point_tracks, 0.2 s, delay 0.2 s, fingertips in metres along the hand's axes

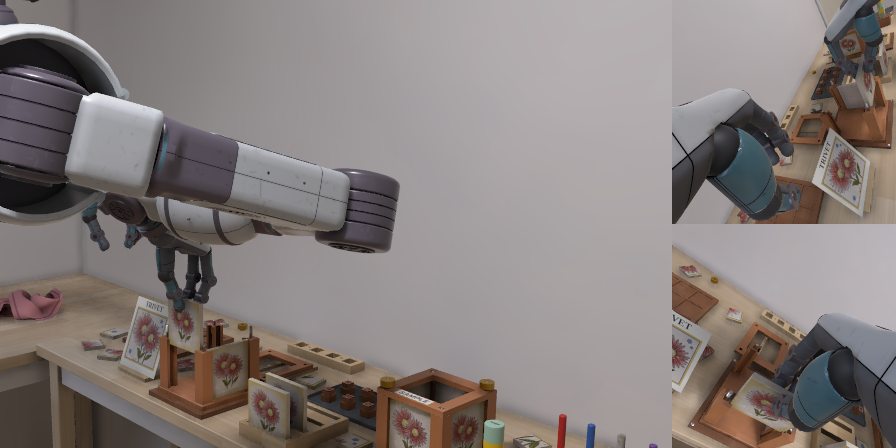R -285 144 1646, 0 98 20, 70 -14 70, 3, tips 20 45 153, 33 68 155, 7 69 154. L -469 35 1859, 16 97 17, -98 14 10, 36, tips 22 -30 153, 34 -86 155, 9 -86 154. Base. Camera 652, 2 -98 -18
0: (182.0, 237.3, 1.622)
1: (179.3, 300.4, 1.638)
2: (189.3, 297.9, 1.654)
3 thumb: (0.020, 0.045, 0.153)
4 index: (0.033, 0.068, 0.155)
5 middle: (0.007, 0.069, 0.154)
10: (104.6, 184.2, 1.838)
11: (103.3, 241.1, 1.862)
12: (128.5, 237.4, 1.856)
13 thumb: (0.022, -0.030, 0.153)
14 index: (0.034, -0.086, 0.155)
15 middle: (0.009, -0.086, 0.154)
base: (0.000, 0.000, 0.000)

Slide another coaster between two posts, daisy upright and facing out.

0: (182.5, 244.5, 1.624)
1: (180.2, 307.2, 1.642)
2: (188.9, 305.0, 1.656)
3 thumb: (0.022, 0.078, 0.139)
4 index: (0.029, 0.049, 0.146)
5 middle: (0.007, 0.052, 0.145)
10: (104.7, 184.2, 1.838)
11: (103.3, 241.0, 1.862)
12: (128.6, 237.4, 1.856)
